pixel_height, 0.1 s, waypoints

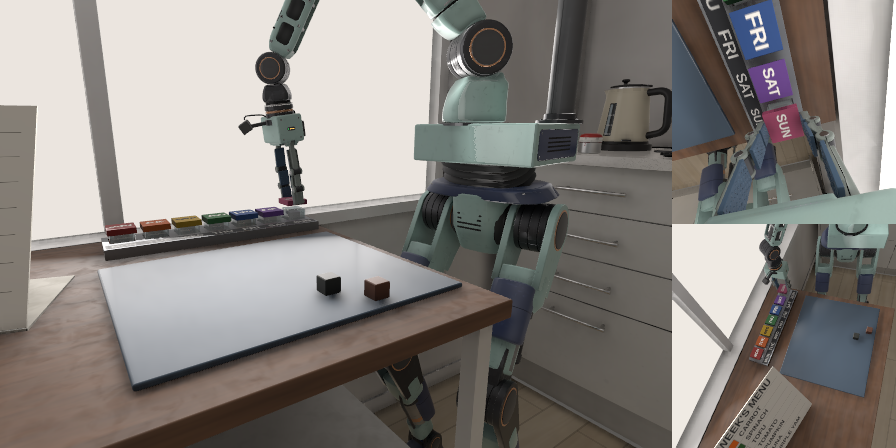R -106 153 971, 11 99 7, -53 0 84, 50. Base. Camera 235, 0 23 97, 100 0 0

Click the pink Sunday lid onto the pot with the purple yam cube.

R293196073502501509490 B500500500
